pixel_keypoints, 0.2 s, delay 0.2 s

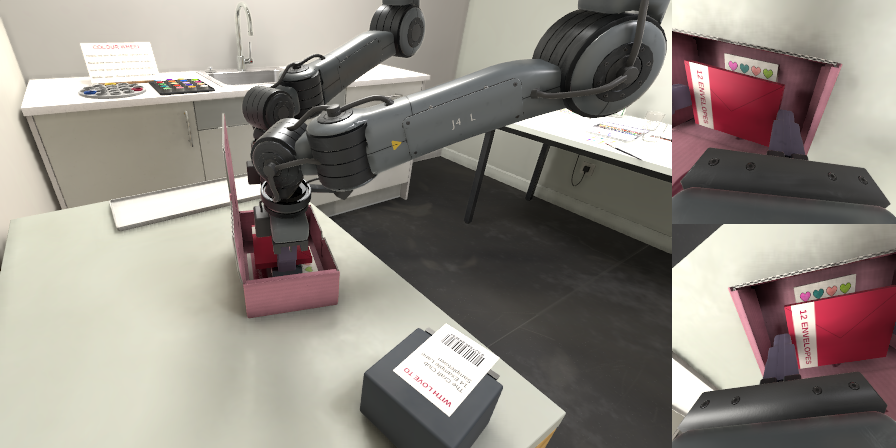R -120 -15 733, -3 87 50, 24 49 -84, 0. L -81 64 610, -9 74 67, 24 66 -71, 0. Base. Camera 441, 4 -86 -51

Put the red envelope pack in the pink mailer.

R436422520439501518440508518 L451496524452584519450566524 B500500500
